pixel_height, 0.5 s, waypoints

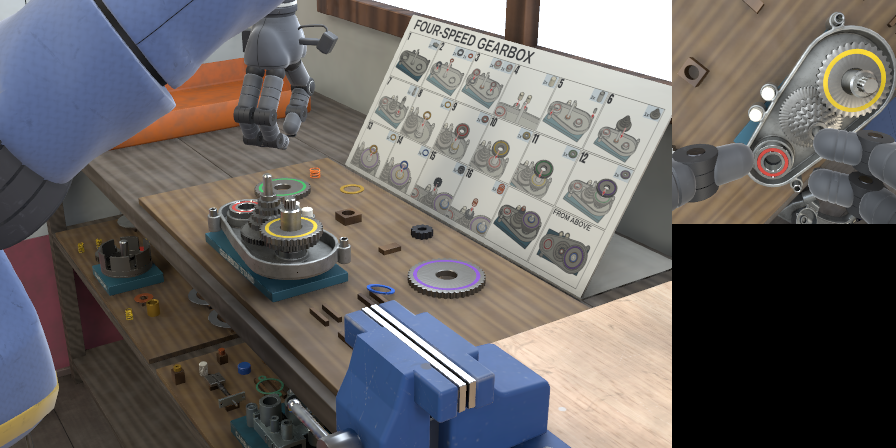R -87 413 1245, 0 100 -1, -40 -1 -92, 38, tips 0 -32 159, 15 29 160, -15 28 160. Base. Camera 597, -1 40 92, 100 2 0

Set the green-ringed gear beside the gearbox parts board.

R273141132502500500493t500503499i500496499m500496499 B500500500
